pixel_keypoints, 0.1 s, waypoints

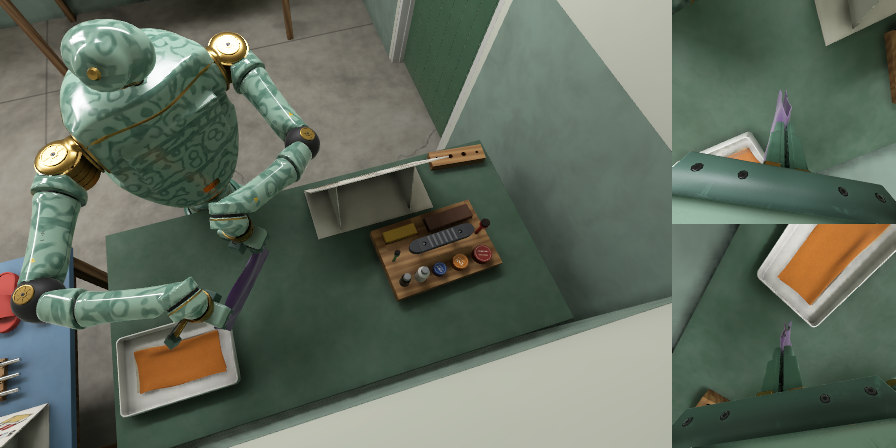R -291 236 941, 7 41 91, -94 -28 20, 2. L -219 65 1007, 8 41 91, 93 29 -21, 2. Base. Camera 2000, 0 -39 -92

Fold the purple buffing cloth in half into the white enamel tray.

R365624500387641501381638499 L404509500420536500415534499
